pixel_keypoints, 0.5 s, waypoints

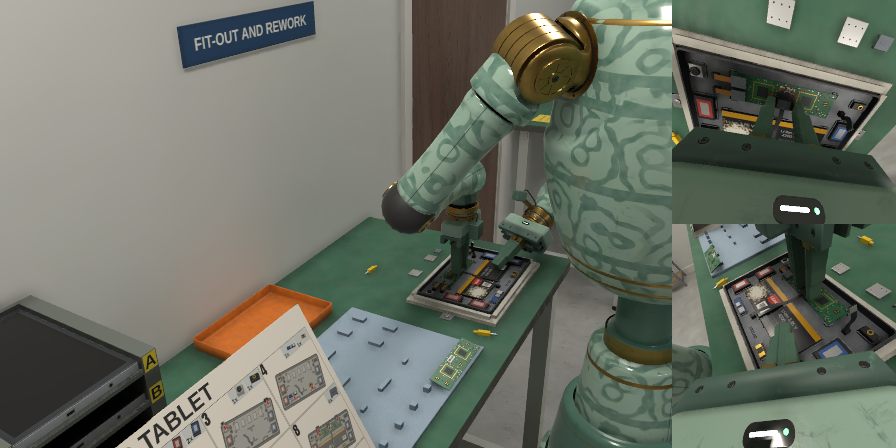R 363 87 1413, -69 68 -23, -56 -32 76, 0. L 274 92 1408, 4 91 42, 55 -37 75, 25. Base. Camera 717, -5 -91 -41

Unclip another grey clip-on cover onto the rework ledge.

R694504501664562501657557501 L624489501624558500618568503 B500500500
